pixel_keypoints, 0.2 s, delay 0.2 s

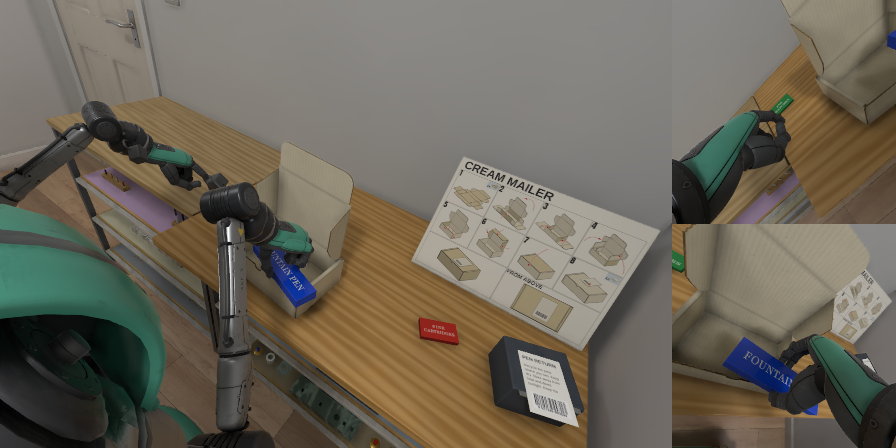R -103 84 639, -14 78 61, 78 -29 55, 41, tips 15 17 125, 23 73 125, 7 73 125, -10 42 56, -22 41 51. L -362 -74 765, -11 75 65, -72 39 -57, 0, tips 33 -78 94, 28 -110 122, 5 -40 64, -10 -37 59, -22 -37 55. Base. Camera 1354, 14 -77 -62

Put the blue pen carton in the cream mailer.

R442464600431536597449526581t501512499i499494499m500495499r500500500l500500500 L337384500344454500352450500t500500501i500500499m500500501r500500500l500500500 B500500500
